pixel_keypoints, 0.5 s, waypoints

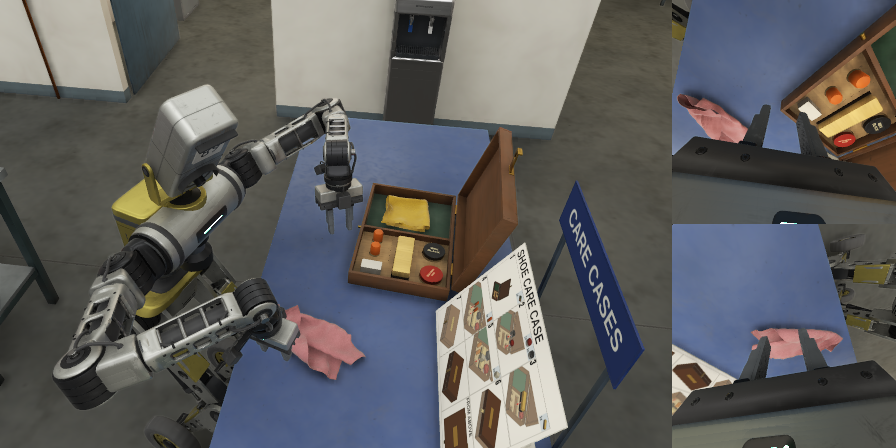R -121 254 1040, 7 59 80, -91 -29 30, 40. L 11 7 1331, 4 85 53, 94 -21 27, 38. Base. Camera 1037, 3 -75 -66

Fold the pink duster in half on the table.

R455651528471686536442690514 L478500452488561450466558465 B500500500
